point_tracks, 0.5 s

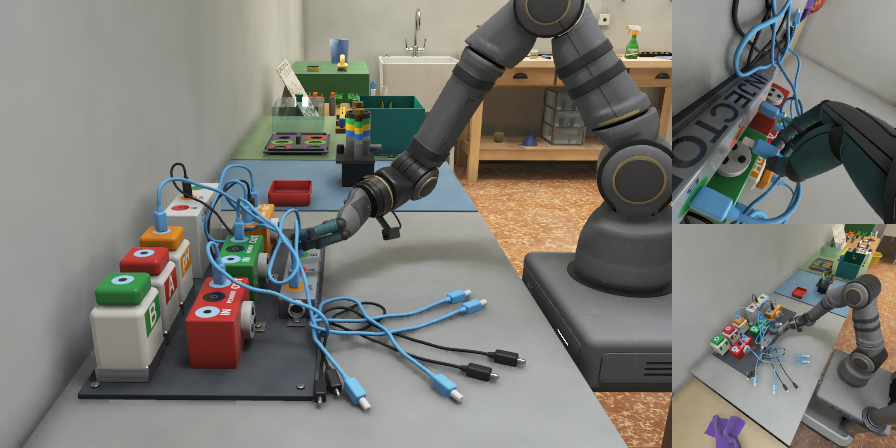R -51 24 921, -94 34 10, -2 25 -97, 7, tips 12 27 104, 18 48 105, 3 46 106. Base. Camera 415, 0 -94 -33
0: (377.8, 211.3, 0.909)
1: (300.4, 236.8, 0.935)
2: (299.1, 241.9, 0.908)
3: (0.012, 0.027, 0.104)
4: (0.018, 0.048, 0.105)
5: (0.003, 0.046, 0.106)
base: (0.000, 0.000, 0.000)

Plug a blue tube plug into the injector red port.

0: (377.8, 227.4, 0.920)
1: (301.1, 252.9, 0.941)
2: (300.2, 256.8, 0.922)
3: (0.014, 0.043, 0.099)
4: (0.017, 0.038, 0.102)
5: (0.003, 0.039, 0.103)
